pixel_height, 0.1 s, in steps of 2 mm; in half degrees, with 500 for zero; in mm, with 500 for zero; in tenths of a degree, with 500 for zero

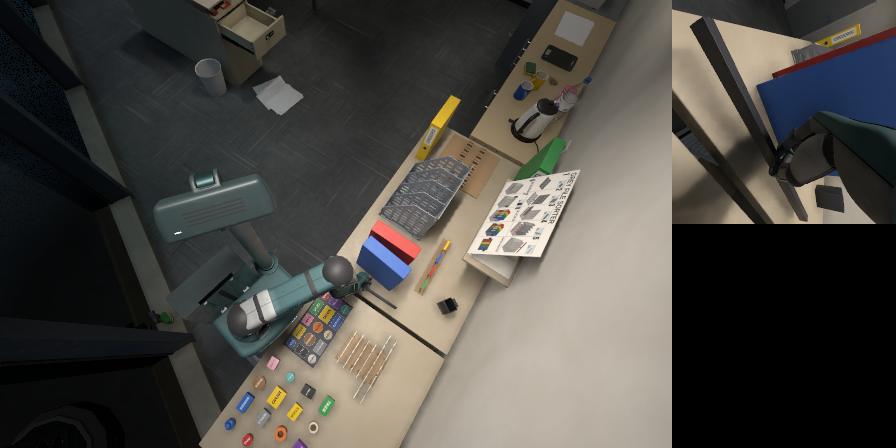R 178 1460 254, 38 88 -27, 57 0 82, 6, tips 15 36 125, 22 56 126, 5 58 125. Base. Camera 2286, 3 93 36, 100 -3 0

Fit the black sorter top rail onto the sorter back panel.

R365286420500500500494t502514496i499490496m500496498 B500500500
